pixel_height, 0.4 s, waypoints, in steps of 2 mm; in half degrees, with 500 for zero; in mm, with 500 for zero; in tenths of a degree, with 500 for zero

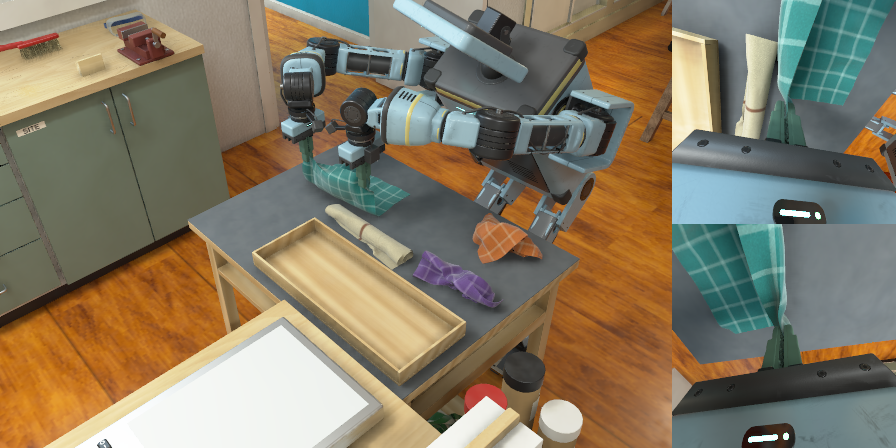R -131 944 1504, 2 100 2, -73 3 -68, 3. L 16 929 1350, 2 100 2, 74 -3 67, 2. Base. Camera 1890, -4 62 79, 100 6 0

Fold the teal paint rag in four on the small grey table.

R314154469498495501502 L377177478497494504502 B500500500
